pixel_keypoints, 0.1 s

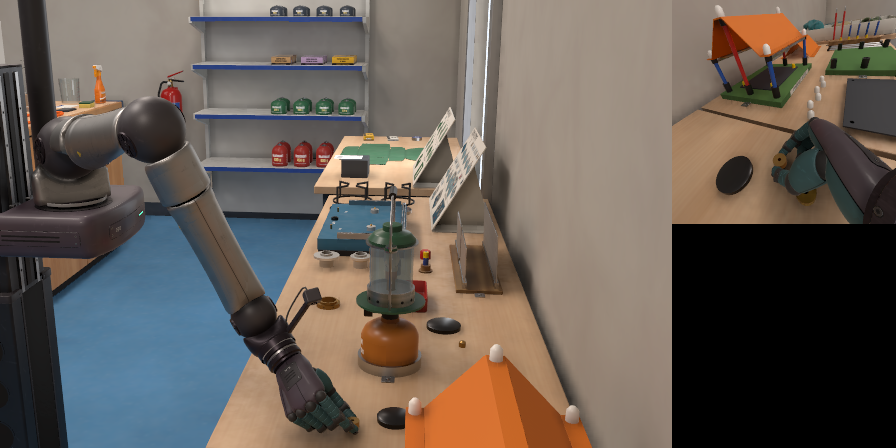R 22 313 1181, 70 68 21, 3 27 -96, 8, tips 16 31 124, 16 61 126, 7 45 62, -10 42 56, -22 42 51. Base. Camera 632, 0 -96 -27

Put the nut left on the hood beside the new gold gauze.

R459722500513789497513799503t501510497i501489497m500500500r500500501l500500500 B500500500
